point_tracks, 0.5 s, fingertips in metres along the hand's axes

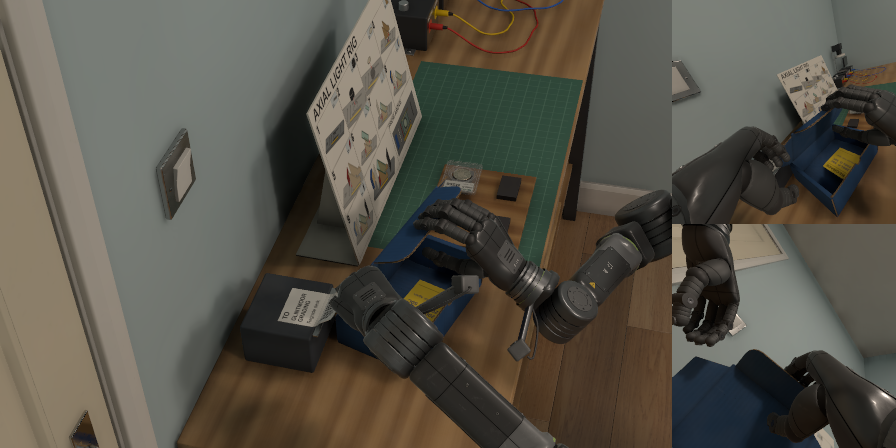R 132 21 1598, -85 -21 49, -21 -72 -67, 45, tips 15 17 124, 21 77 125, 4 76 126, -12 77 122, -27 78 109. L 63 117 1502, 15 37 92, 54 74 -39, 33, tips 15 -23 125, 21 -71 126, 4 -71 126, -12 -72 122, -27 -74 110. Base. Camera 1257, -5 -75 -66
0: (503.8, 255.8, 1.540)
1: (430.1, 253.0, 1.620)
2: (423.3, 221.1, 1.577)
3 thumb: (0.015, 0.017, 0.124)
4 index: (0.021, 0.077, 0.125)
5 middle: (0.004, 0.076, 0.126)
6 ring: (-0.012, 0.077, 0.122)
7 little: (-0.027, 0.078, 0.109)
10: (370.9, 281.6, 1.392)
11: (393.1, 325.2, 1.492)
12: (370.9, 294.5, 1.512)
13 thumb: (0.015, -0.023, 0.125)
14 index: (0.021, -0.071, 0.126)
15 middle: (0.004, -0.071, 0.126)
16 ring: (-0.012, -0.072, 0.122)
17 little: (-0.027, -0.074, 0.110)
base: (0.000, 0.000, 0.000)

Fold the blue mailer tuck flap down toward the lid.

0: (503.8, 256.0, 1.540)
1: (430.1, 252.9, 1.620)
2: (423.5, 221.3, 1.577)
4 index: (0.022, 0.075, 0.125)
6 ring: (-0.013, 0.076, 0.122)
7 little: (-0.027, 0.079, 0.109)
10: (391.4, 292.9, 1.410)
11: (398.4, 339.5, 1.510)
12: (389.6, 302.9, 1.531)
13 thumb: (0.015, -0.022, 0.125)
